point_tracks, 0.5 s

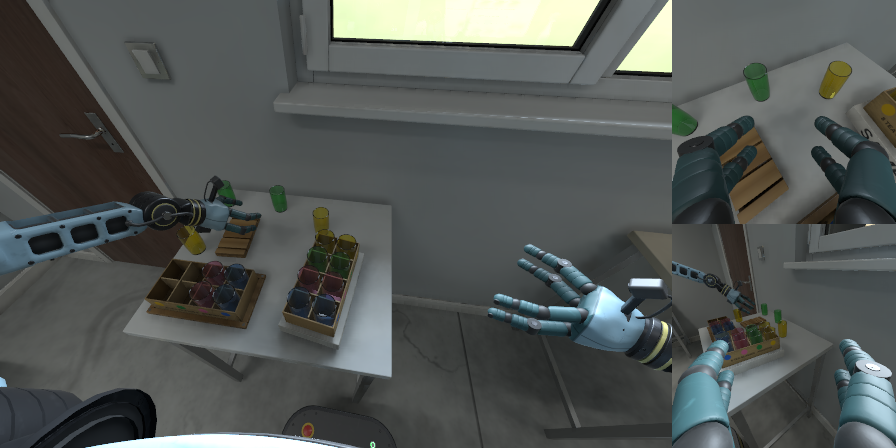R 297 94 403, -69 -37 62, 71 -52 48, 112, tips 19 -66 131, 19 66 131, -19 66 131, -19 -66 131. L -251 -24 674, 46 1 89, 79 46 -41, 61, tips 19 39 131, 19 -38 131, -19 -38 131, -19 39 131. Base. Camera 630, 0 -66 -75
0: (618.2, 326.6, 0.328)
1: (499.8, 307.6, 0.372)
2: (528.8, 257.0, 0.435)
3: (0.019, -0.066, 0.131)
4: (0.019, 0.066, 0.131)
5: (-0.019, 0.066, 0.131)
6: (-0.019, -0.066, 0.131)
10: (202.8, 212.1, 0.567)
11: (253.4, 220.9, 0.657)
12: (234.6, 207.7, 0.691)
13: (0.019, 0.039, 0.131)
14: (0.019, -0.038, 0.131)
15: (-0.019, -0.038, 0.131)
16: (-0.019, 0.039, 0.131)
base: (0.000, 0.000, 0.000)

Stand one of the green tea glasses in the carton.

0: (618.1, 326.8, 0.329)
1: (499.9, 307.8, 0.372)
2: (528.8, 257.1, 0.435)
10: (240.7, 179.6, 0.650)
11: (278.5, 187.2, 0.750)
12: (257.1, 179.6, 0.774)
14: (0.019, -0.039, 0.131)
15: (-0.019, -0.039, 0.131)
